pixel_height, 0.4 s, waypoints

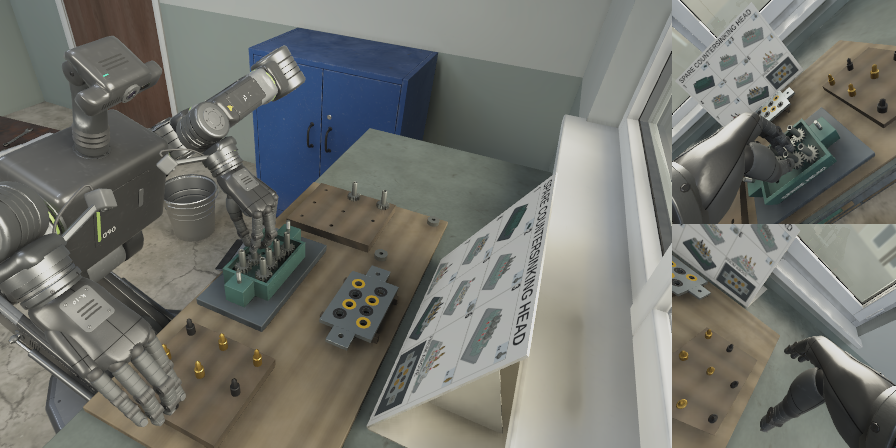R -212 468 315, 0 100 0, 90 0 -43, 96, tips 15 -12 123, 21 106 124, 4 106 125, -13 107 122, -28 104 102. L -129 534 649, 3 100 -7, -84 6 54, 8, tips 14 -35 125, 24 -57 126, 6 -59 125, -10 -41 62, -21 -40 56. Base. Camera 633, 3 60 80, 100 -5 0

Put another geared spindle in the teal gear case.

R133375165500499500500 L275215125501500501512t501506500i500493499m500496500r500500502l500500502 B500500500
